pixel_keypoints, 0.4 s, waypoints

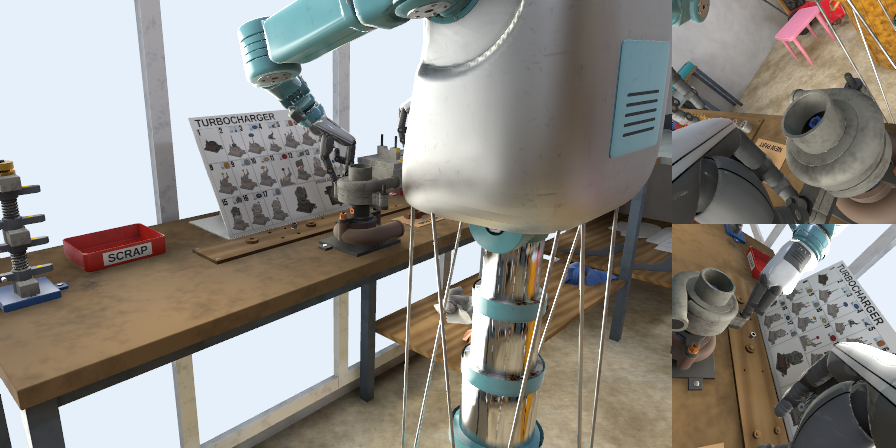R 191 -198 1323, 0 95 30, -100 0 2, 17, tips 15 25 124, 16 69 126, 6 44 74. L 6 -109 1239, 0 95 30, -98 7 -20, 0, tips 16 -36 124, 16 -57 126, 7 -45 62. Base. Camera 406, 0 -95 -30

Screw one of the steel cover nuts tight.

R579301500587377500569377500t500500500i500500500m500500500 L502348500497427501506427499t504466483i508537479m500500500 B500501500
